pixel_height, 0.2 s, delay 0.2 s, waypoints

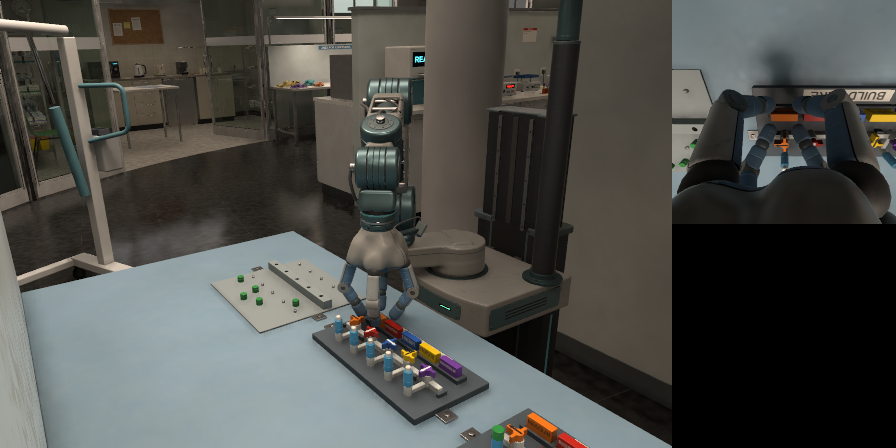R 63 458 861, 0 100 0, -21 0 -98, 38, tips 0 -29 158, 29 0 157, 0 29 157, -29 0 158. Base. Camera 502, -1 32 95, 100 3 0

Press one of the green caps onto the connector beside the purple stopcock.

R364286084500500500489t500506500i496500500m500496500r506500500 B500500500
